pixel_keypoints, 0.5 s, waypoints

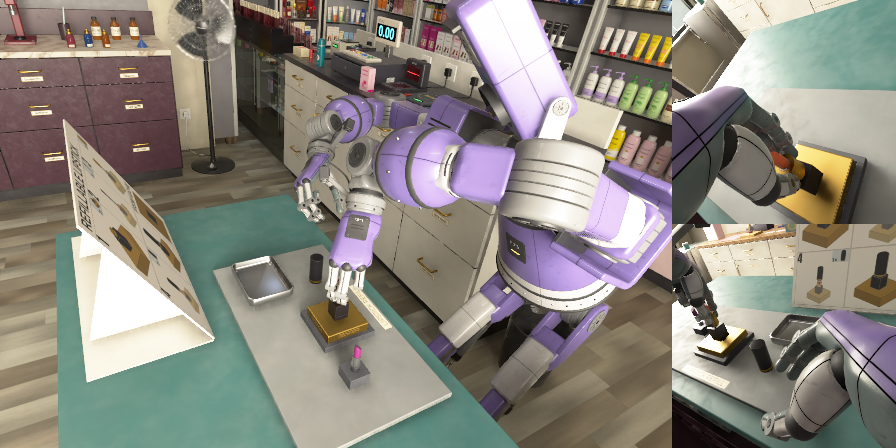R -15 -25 939, 41 91 -6, -74 29 -60, 44, tips 15 17 124, 24 77 126, 7 76 125, -10 40 66. L 9 112 729, -7 85 53, 23 -50 84, 12, tips 14 -32 124, 24 -61 125, 7 -59 125, -10 -43 56. Base. Camera 566, 8 -85 -52

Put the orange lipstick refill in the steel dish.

R469407501504474503480488499t500500500m500501500r500500500 L509504500499589489507599508t505477491i498512496m499512494r500501500
